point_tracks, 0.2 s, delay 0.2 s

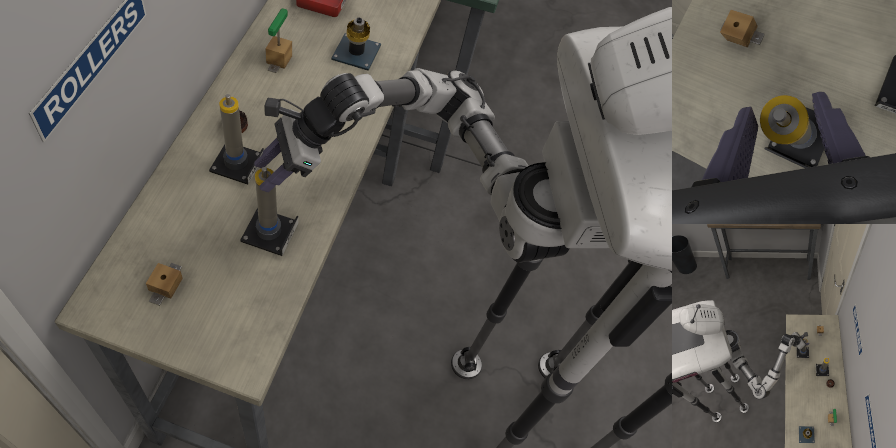R -132 -93 1280, -66 54 53, -23 -81 54, 46. Base. Camera 1224, 4 -55 -84
0: (304.9, 133.8, 1.216)
1: (267.1, 186.8, 1.262)
2: (260.8, 159.2, 1.297)
base: (0.000, 0.000, 0.000)

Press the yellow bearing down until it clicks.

0: (304.3, 131.1, 1.210)
1: (266.5, 184.5, 1.256)
2: (260.2, 156.9, 1.291)
